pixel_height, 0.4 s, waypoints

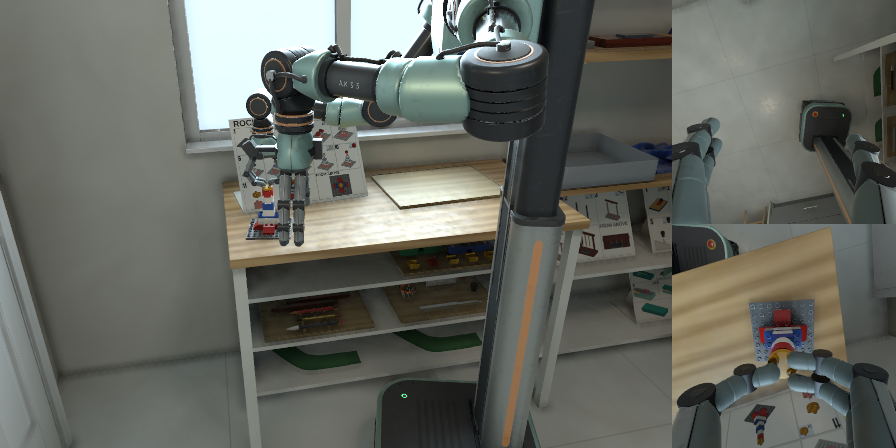R -202 577 1466, 0 100 0, -100 0 -1, 6, tips 0 -12 129, 12 11 130, -12 11 130. L -65 382 831, 0 100 0, 9 0 100, 126, tips 0 75 145, 12 -74 147, -12 -74 147. Base. Camera 717, 0 43 90, 100 1 0

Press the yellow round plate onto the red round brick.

R267188129500500500501t500500501i500501500m500501501 L298215335500500500500 B500500500
